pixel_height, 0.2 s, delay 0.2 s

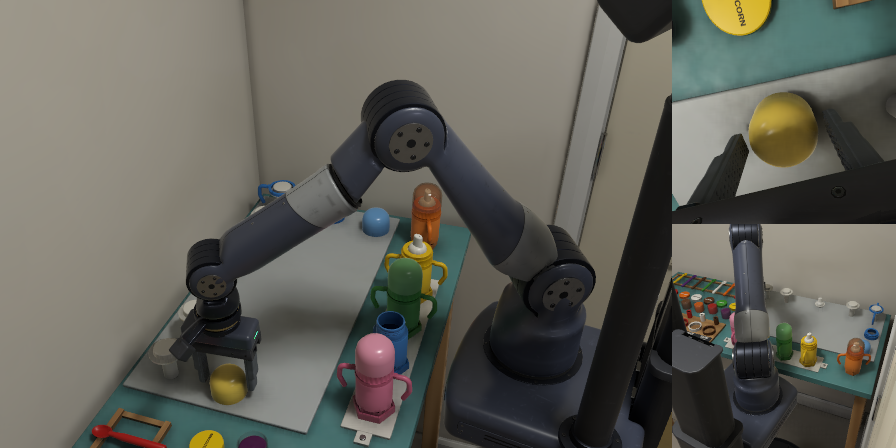R -187 844 769, 0 100 0, -97 0 23, 71. Base. Camera 883, -1 58 82, 100 1 0

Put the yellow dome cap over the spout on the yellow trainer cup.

R228383025500500500500 B500500500
